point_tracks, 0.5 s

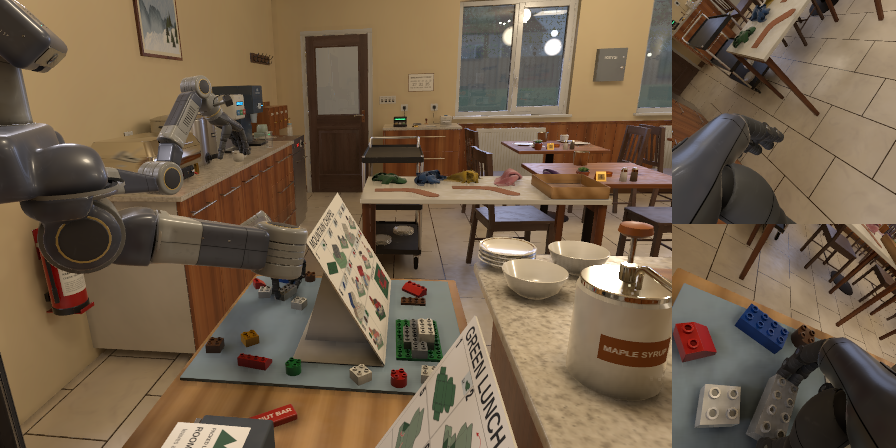R -137 177 1232, 3 96 29, 48 -27 83, 58, tips 15 10 125, 24 83 126, 6 83 125, -10 40 64, -21 39 58. L -333 -230 1468, 3 96 28, -55 25 -79, 96, tips 15 12 123, 21 -106 124, 4 -106 125, -13 -107 122, -28 -104 102. Base. Camera 548, -3 -96 -29
0: (282.4, 246.3, 1.198)
1: (276.7, 293.2, 1.200)
2: (293.1, 282.1, 1.265)
3: (0.015, 0.010, 0.125)
4: (0.024, 0.083, 0.126)
5: (0.006, 0.083, 0.125)
6: (-0.010, 0.040, 0.064)
7: (-0.021, 0.039, 0.058)
10: (229.6, 114.7, 1.434)
11: (219.6, 154.8, 1.422)
12: (245.7, 150.2, 1.514)
13: (0.015, 0.012, 0.123)
14: (0.021, -0.106, 0.124)
15: (0.004, -0.106, 0.125)
16: (-0.013, -0.107, 0.122)
17: (-0.028, -0.104, 0.102)
base: (0.000, 0.000, 0.000)

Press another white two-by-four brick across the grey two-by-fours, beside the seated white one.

0: (281.9, 221.3, 1.167)
1: (277.9, 268.3, 1.178)
2: (290.8, 259.9, 1.230)
3: (0.018, 0.044, 0.118)
4: (0.023, 0.065, 0.123)
5: (0.006, 0.066, 0.121)
6: (-0.010, 0.040, 0.059)
7: (-0.021, 0.039, 0.054)
10: (229.7, 114.7, 1.434)
11: (219.7, 154.8, 1.422)
12: (245.8, 150.3, 1.514)
